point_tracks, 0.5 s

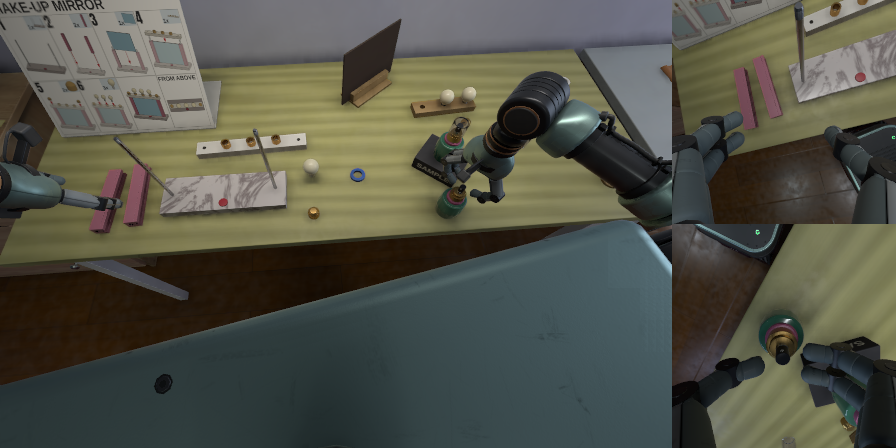R 278 -80 627, -1 37 93, -65 -70 28, 33, tips 0 -26 129, 12 25 131, -12 23 130. L -434 -50 493, -8 -1 100, 96 28 8, 82, tips 0 50 145, 12 -49 146, -12 -49 146. Base. Camera 631, 0 -42 -91
0: (490.2, 153.4, 0.516)
1: (471.7, 194.4, 0.620)
2: (452.9, 178.2, 0.634)
3: (0.000, -0.026, 0.129)
4: (0.012, 0.025, 0.131)
5: (-0.012, 0.023, 0.130)
10: (9.1, 185.3, 0.373)
11: (112.7, 202.4, 0.497)
12: (51.3, 185.3, 0.489)
13: (0.000, 0.050, 0.145)
14: (0.012, -0.049, 0.146)
15: (-0.012, -0.049, 0.146)
base: (0.000, 0.000, 0.000)

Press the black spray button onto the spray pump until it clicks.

0: (492.4, 150.0, 0.507)
1: (473.6, 192.4, 0.611)
2: (453.9, 175.5, 0.626)
4: (0.012, 0.026, 0.130)
5: (-0.012, 0.025, 0.130)
